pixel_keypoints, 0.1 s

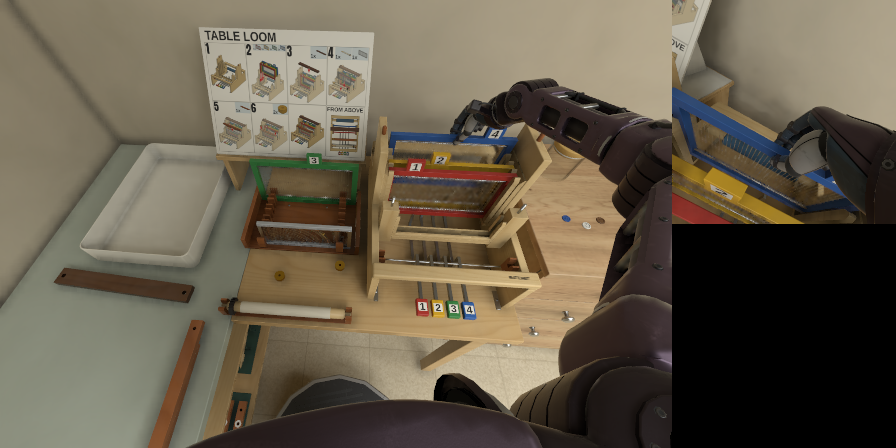R 291 -209 692, -26 51 82, 10 -83 55, 7, tips 13 29 105, 20 49 106, 6 49 105, -8 36 47, -18 35 43. Base. Head -10 56. Camera 1489, 0 -56 -83

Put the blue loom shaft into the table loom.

R647323538615387536614378530t503515495i498492497m499493497r500499501l500500500 B500500500
